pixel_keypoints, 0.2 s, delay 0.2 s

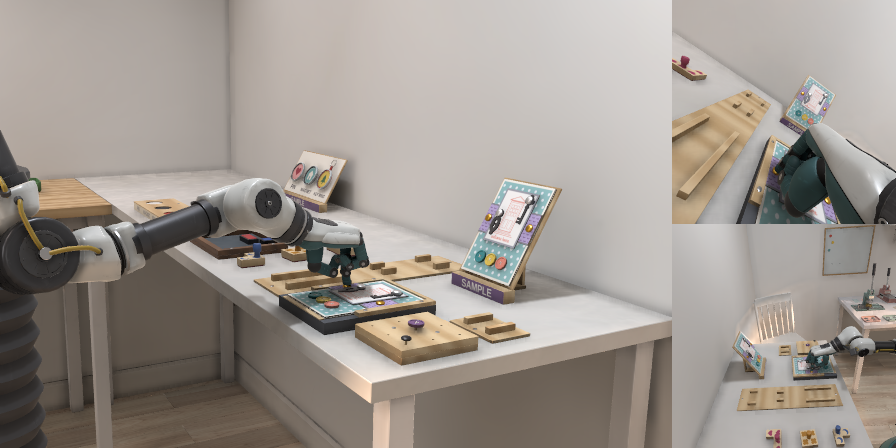R 17 90 1268, 28 86 43, 83 -44 34, 0, tips 21 44 81, 17 47 124, 6 44 74, -10 40 66, -22 38 60. Base. Camera 379, 1 -98 -20

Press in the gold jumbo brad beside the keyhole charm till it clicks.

R484469488498572487508564487t501501501i499504501m500500500r500499500l500500500 B500500500
